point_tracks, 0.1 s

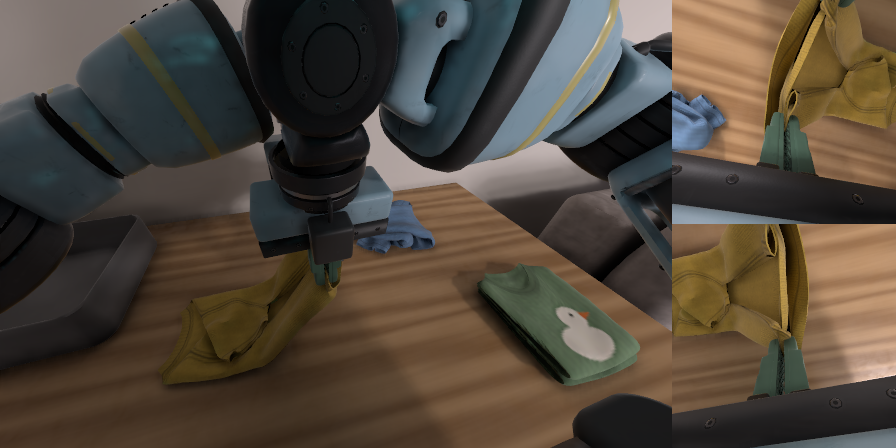R -13 56 266, 0 72 70, 97 -18 19, 4. L -32 -17 360, 5 83 55, -96 19 -19, 4. Base. Head -16 38. Camera 1166, 0 -78 -62
0: (319.0, 186.6, 0.182)
1: (314.2, 272.8, 0.263)
2: (333.7, 268.3, 0.268)
10: (305.6, 134.0, 0.293)
11: (307.6, 213.9, 0.357)
12: (322.0, 211.3, 0.362)
base: (0.000, 0.000, 0.000)
head: (-0.275, 0.668)

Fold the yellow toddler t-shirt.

0: (318.7, 183.4, 0.180)
1: (315.0, 270.9, 0.262)
2: (332.8, 266.9, 0.266)
10: (305.4, 131.1, 0.291)
11: (308.5, 211.8, 0.356)
12: (320.8, 209.6, 0.359)
